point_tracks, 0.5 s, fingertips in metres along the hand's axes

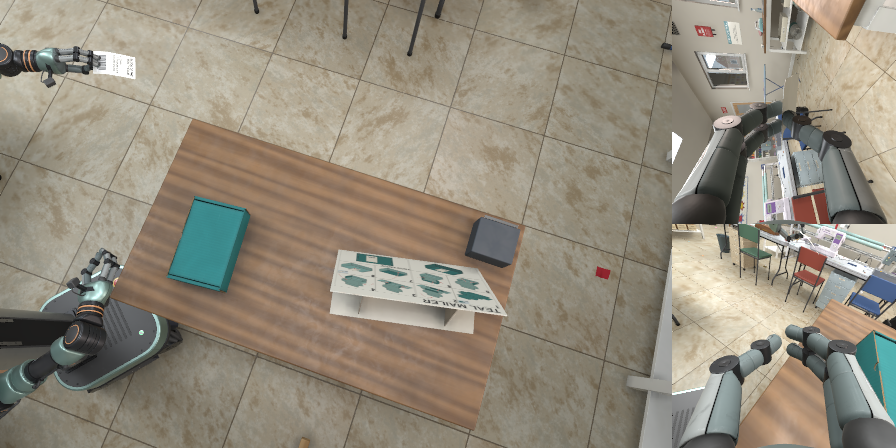R -639 88 1211, -13 -81 58, 93 -30 -21, 4, tips 0 -11 145, 12 10 146, -12 10 146. L -707 -474 1302, 97 -5 22, -20 26 94, 0, tips 0 5 145, 12 -8 146, -12 -7 146. Base. Camera 1327, -1 -24 -97
0: (92.9, 295.0, 1.142)
1: (97.4, 256.6, 1.213)
2: (104.6, 254.1, 1.208)
3 thumb: (0.000, -0.011, 0.145)
4 index: (0.012, 0.010, 0.146)
5 middle: (-0.012, 0.010, 0.146)
10: (48.8, 60.6, 1.276)
11: (95.4, 63.7, 1.312)
12: (93.3, 59.6, 1.293)
13 thumb: (0.000, 0.005, 0.145)
14 index: (0.012, -0.008, 0.146)
15 middle: (-0.012, -0.007, 0.146)
base: (0.000, 0.000, 0.000)

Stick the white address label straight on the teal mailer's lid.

0: (93.1, 295.0, 1.142)
1: (97.5, 256.7, 1.213)
2: (104.8, 254.2, 1.208)
4 index: (0.012, 0.009, 0.146)
10: (49.0, 60.7, 1.276)
11: (95.6, 63.8, 1.312)
12: (93.5, 59.7, 1.293)
13 thumb: (0.000, -0.002, 0.141)
14 index: (0.012, 0.000, 0.143)
15 middle: (-0.012, 0.001, 0.143)
base: (-0.021, -0.129, 0.165)
